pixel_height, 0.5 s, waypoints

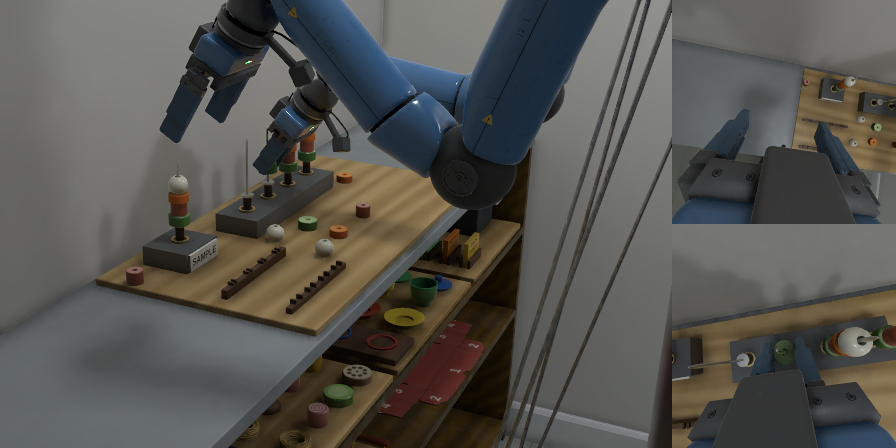R -106 542 1690, -53 81 25, 42 -1 91, 31. L -168 343 1240, -46 87 21, 42 0 91, 94. Base. Camera 651, 1 36 93, 100 -2 0

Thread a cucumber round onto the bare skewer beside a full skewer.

R268170092499500499497 L195118308500500500500 B500500500
